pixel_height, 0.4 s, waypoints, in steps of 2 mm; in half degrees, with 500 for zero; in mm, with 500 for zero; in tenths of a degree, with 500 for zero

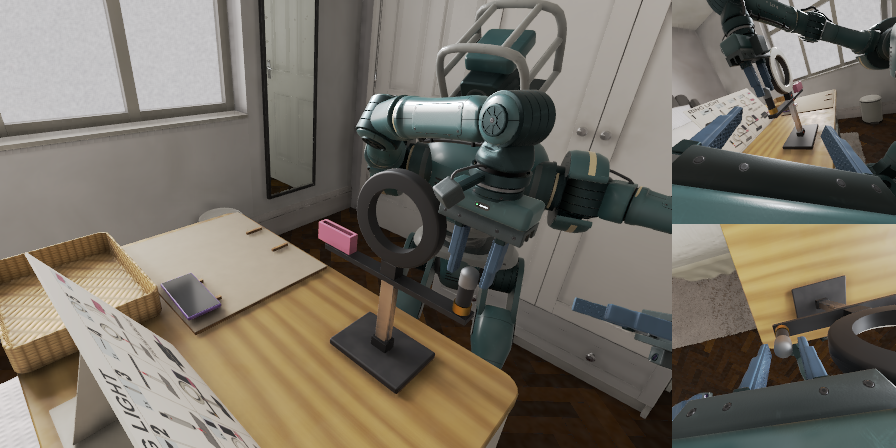R 199 288 440, -3 100 3, -70 -4 71, 38. L 377 330 415, -92 -9 38, 28 53 80, 110. Base. Camera 1334, 2 45 89, 100 -4 0

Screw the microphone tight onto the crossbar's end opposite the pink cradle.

R470269523503398498500 L597309502500500500500 B500500500
